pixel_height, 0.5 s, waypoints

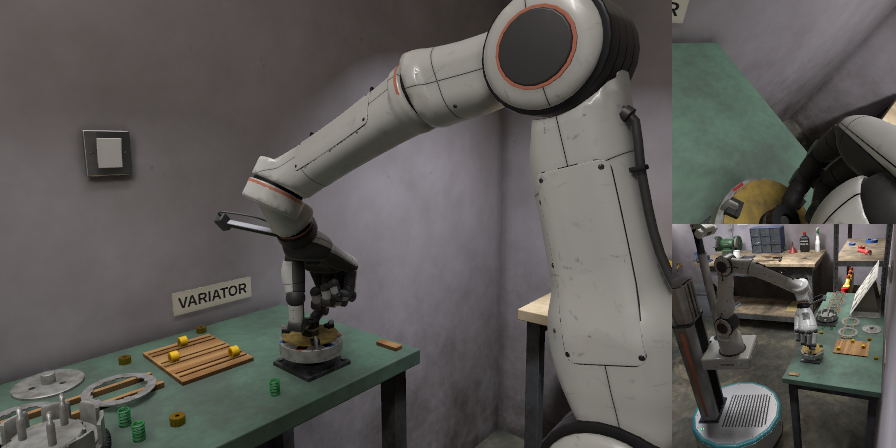R -53 300 829, -1 100 -2, 41 2 91, 12, tips 25 43 154, 25 89 155, 9 62 101, -14 57 90, -30 56 81. Camera 370, 0 14 99, 100 3 0

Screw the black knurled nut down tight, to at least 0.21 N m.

R311327070500564499488t502518493i503482492m500500493r500501493l500502495
